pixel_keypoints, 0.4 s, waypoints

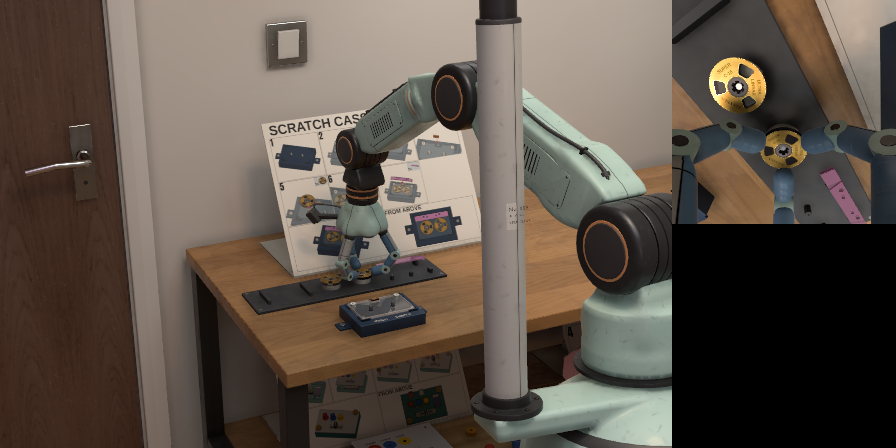R 48 95 2094, 0 93 38, 60 -30 74, 33, tips 0 -25 132, 21 12 132, -21 12 132. Camera 879, -2 -93 -37

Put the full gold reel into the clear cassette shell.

R526474488519569491532560485t500502499i497498498m503498499
